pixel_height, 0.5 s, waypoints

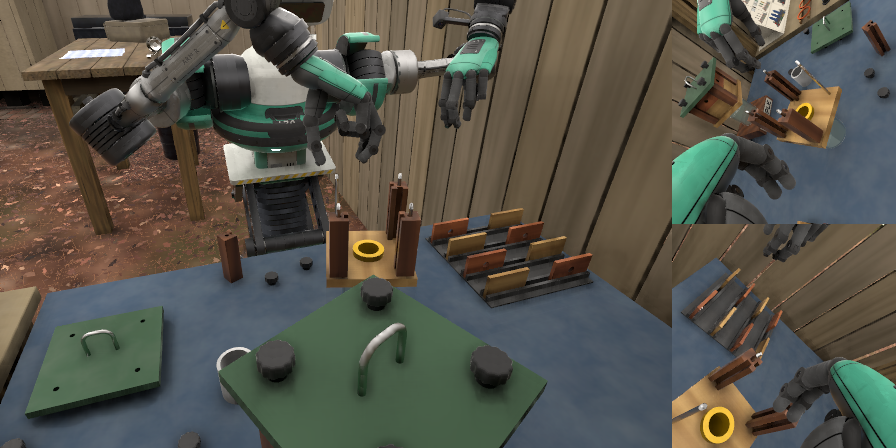R 9 214 556, 4 98 -17, 97 0 24, 46, tips 15 16 124, 24 77 125, 6 77 125, -10 40 65, -21 40 59. L 233 218 756, 10 99 -10, 64 1 77, 44, tips 15 -17 124, 24 -76 125, 6 -76 125, -10 -40 66, -21 -39 59. Base. Camera 513, 0 51 86, 100 0 0

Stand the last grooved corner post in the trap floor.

R271151284503470501501t500500500i500500500m500500500r500501500l500499501 L459116295500500500499t501501500m500500500r500500501l500500500 B500500500
